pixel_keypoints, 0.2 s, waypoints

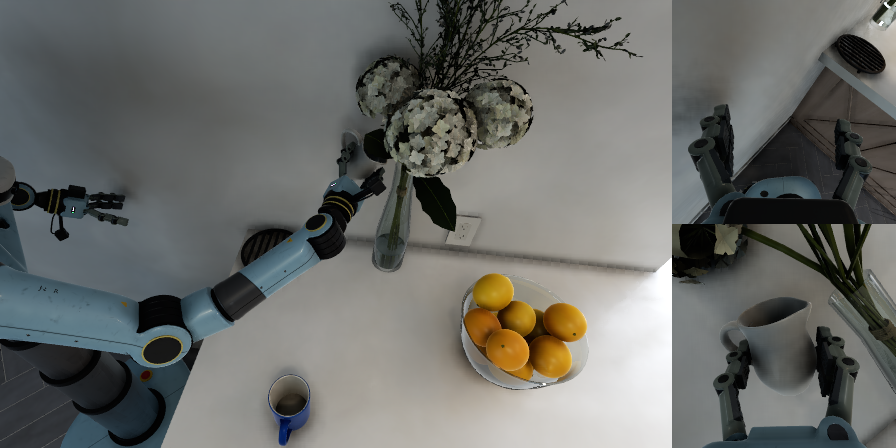R 62 -142 799, 37 -72 59, 67 65 37, 70. L -594 -34 1016, 75 15 64, 52 46 -72, 104. Camera 819, 3 -70 -72

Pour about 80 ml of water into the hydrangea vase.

R508455498516383501537420494 L243478516296504516291475514
